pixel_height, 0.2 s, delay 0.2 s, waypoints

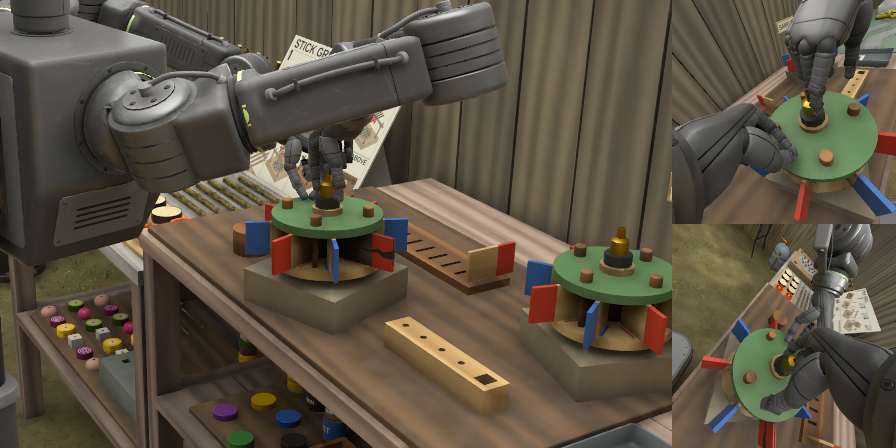R 3 510 1465, 5 99 -11, -39 12 91, 43, tips 12 2 105, 13 78 105, 6 36 62, -8 34 55, -18 33 50. L -24 551 1553, 2 91 -42, -100 1 -1, 0, tips 17 -33 103, 14 -45 103, 6 -37 60, -8 -34 54, -18 -33 48. Base. Camera 705, 1 36 93, 100 -3 0

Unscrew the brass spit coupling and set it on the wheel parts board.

R341191195500516500499t500500500i500498500m500500500r500500499l500500500 L306200144500500501505t496507502i499492503m500500500r500500500l500500500 B500500500
